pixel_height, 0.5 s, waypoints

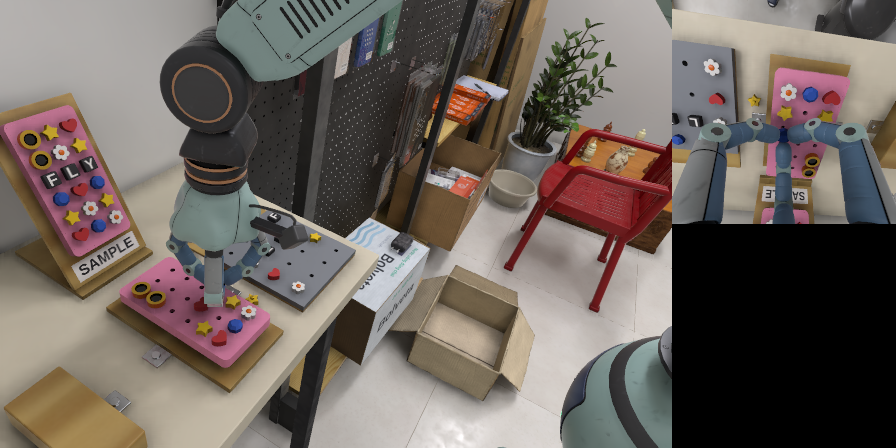R -81 411 393, 0 100 -1, -80 0 -60, 11, tips 0 -14 132, 12 6 132, -12 6 132. Base. Camera 464, 9 60 79, 99 -15 0

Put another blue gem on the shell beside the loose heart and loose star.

R216288048500490500489t500504497i494497496m506496495 B500500500
